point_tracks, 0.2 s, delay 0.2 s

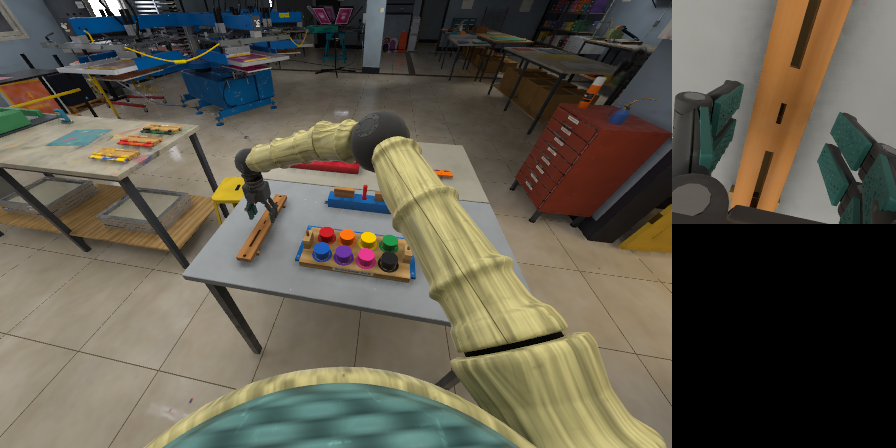R -287 -36 924, -1 72 69, 98 14 -14, 76. Base. Head -4 43. Camera 680, 0 -73 -69
0: (255.7, 188.8, 0.842)
1: (251.3, 212.2, 0.931)
2: (274.0, 215.5, 0.917)
base: (0.000, 0.000, 0.000)
head: (-0.078, 0.758)

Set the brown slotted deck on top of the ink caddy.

0: (255.8, 190.9, 0.848)
1: (251.4, 214.0, 0.937)
2: (274.1, 217.1, 0.924)
head: (-0.076, 0.758)
